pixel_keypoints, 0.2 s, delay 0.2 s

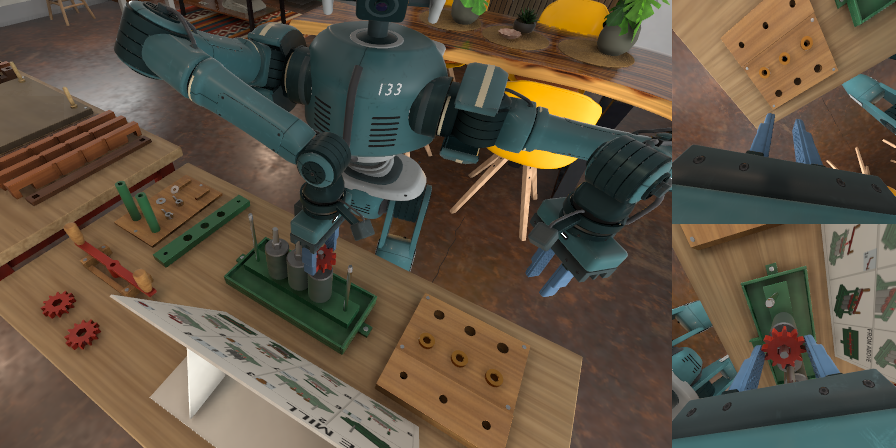R -28 57 656, -5 70 71, -53 59 -61, 56. L 317 85 561, -5 70 71, -22 -70 68, 27. Base. Camera 1475, 5 -70 -72

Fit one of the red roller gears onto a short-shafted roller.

R486479511493533505474568514 L745499500 B500500500
